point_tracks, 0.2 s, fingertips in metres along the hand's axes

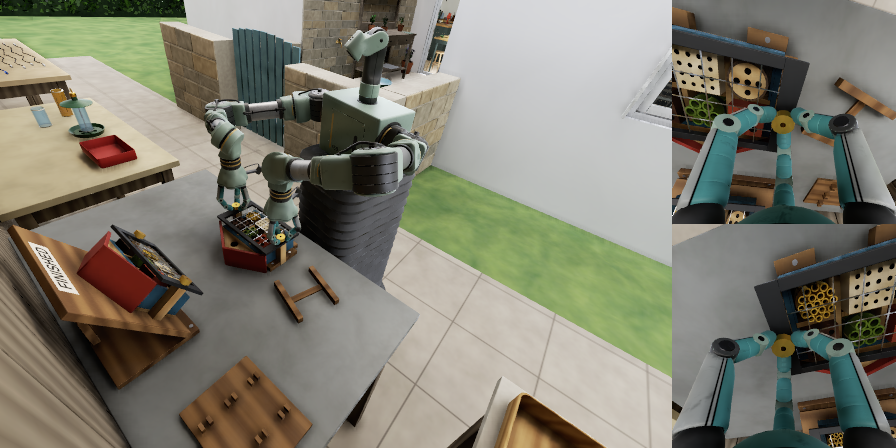R -337 -63 1017, -11 77 63, 8 64 -77, 20, tips 0 -18 146, 15 9 146, -15 9 146. L -168 40 921, -11 77 63, 99 6 10, 20, tips 0 17 145, 16 -9 146, -16 -9 146. Base. Camera 738, 11 -77 -63
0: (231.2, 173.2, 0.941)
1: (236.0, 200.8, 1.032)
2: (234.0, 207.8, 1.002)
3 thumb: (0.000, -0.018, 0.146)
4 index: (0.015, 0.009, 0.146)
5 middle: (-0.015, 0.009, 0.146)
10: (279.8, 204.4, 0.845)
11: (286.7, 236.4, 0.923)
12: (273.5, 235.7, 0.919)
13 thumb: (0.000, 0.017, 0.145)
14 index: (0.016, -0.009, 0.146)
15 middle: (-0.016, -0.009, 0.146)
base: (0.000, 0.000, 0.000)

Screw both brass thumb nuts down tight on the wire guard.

0: (231.3, 172.3, 0.940)
1: (235.7, 201.2, 1.026)
2: (234.6, 205.9, 1.005)
3 thumb: (0.000, -0.019, 0.146)
4 index: (0.016, 0.009, 0.146)
5 middle: (-0.016, 0.009, 0.146)
10: (280.2, 203.3, 0.844)
11: (284.8, 235.4, 0.922)
12: (275.7, 235.2, 0.918)
13 thumb: (0.000, 0.018, 0.145)
14 index: (0.017, -0.009, 0.146)
15 middle: (-0.017, -0.009, 0.146)
